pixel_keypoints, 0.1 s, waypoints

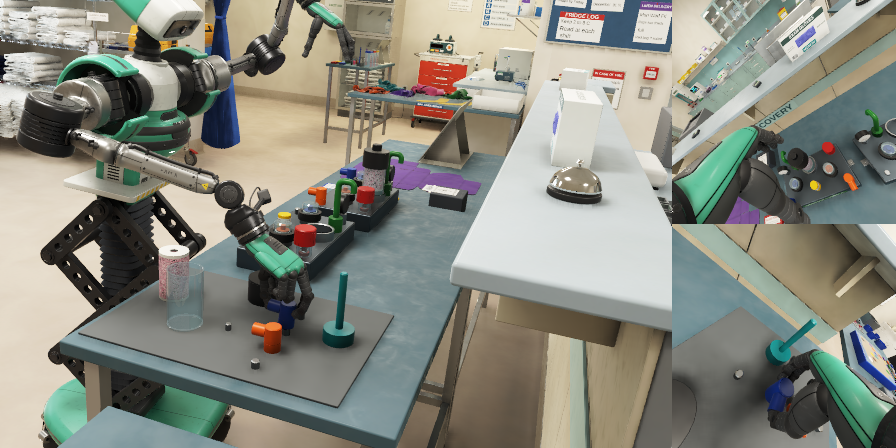R -96 147 1144, -8 94 33, 94 18 -29, 40, tips 16 20 124, 24 75 126, 6 76 125, -10 40 64, -21 40 58. L -25 -454 1700, -8 94 33, -97 -15 17, 96, tips 15 12 123, 21 -106 124, 4 -106 125, -13 -107 122, -28 -104 102. Base. Camera 575, 8 -94 -33

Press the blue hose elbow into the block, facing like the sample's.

R452482502437571500459579504t502530491i498481495m500482494r500500497l501500499 L493178501469244500511251500 B500500500
